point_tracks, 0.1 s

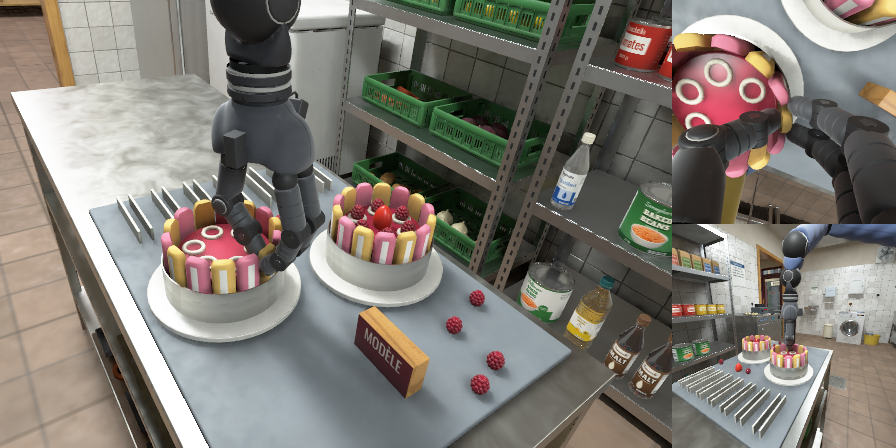R -80 27 544, -4 84 54, 88 28 -38, 3, tips 0 -13 176, 15 13 178, -15 13 178. Base. Camera 434, 9 -83 -55
0: (261.5, 150.3, 0.479)
1: (257.3, 243.7, 0.548)
2: (274.2, 249.8, 0.539)
3: (0.000, -0.013, 0.176)
4: (0.015, 0.013, 0.178)
5: (-0.015, 0.013, 0.178)
base: (0.000, 0.000, 0.000)

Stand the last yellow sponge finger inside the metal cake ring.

0: (261.6, 152.2, 0.480)
1: (258.6, 245.7, 0.548)
2: (272.9, 251.0, 0.540)
3: (0.000, -0.010, 0.175)
4: (0.015, 0.010, 0.177)
5: (-0.015, 0.010, 0.177)
